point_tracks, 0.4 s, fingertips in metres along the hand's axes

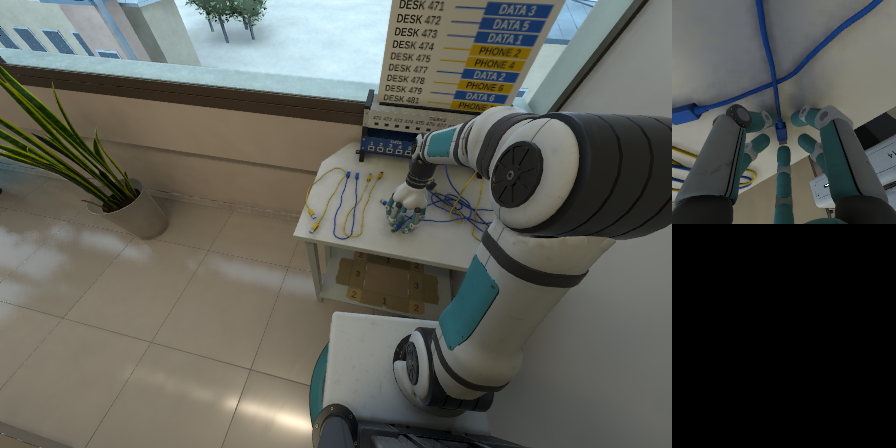R 210 0 730, -10 76 64, -31 58 -75, 38, tips 0 -27 147, 26 -8 147, 15 21 147, -16 22 147, -25 -8 146. Base. Camera 616, 0 -59 -81
0: (411.3, 191.6, 0.654)
1: (400.4, 218.0, 0.752)
2: (398.6, 228.3, 0.709)
3 thumb: (0.000, -0.027, 0.147)
4 index: (0.026, -0.008, 0.147)
5 middle: (0.015, 0.021, 0.147)
6 ring: (-0.016, 0.022, 0.147)
7 little: (-0.025, -0.008, 0.146)
base: (0.000, 0.000, 0.000)

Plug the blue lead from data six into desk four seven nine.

0: (410.5, 193.7, 0.661)
1: (399.7, 219.7, 0.759)
2: (398.0, 229.7, 0.717)
3 thumb: (0.000, -0.025, 0.147)
4 index: (0.024, -0.008, 0.147)
5 middle: (0.014, 0.020, 0.147)
6 ring: (-0.015, 0.020, 0.147)
7 little: (-0.024, -0.008, 0.146)
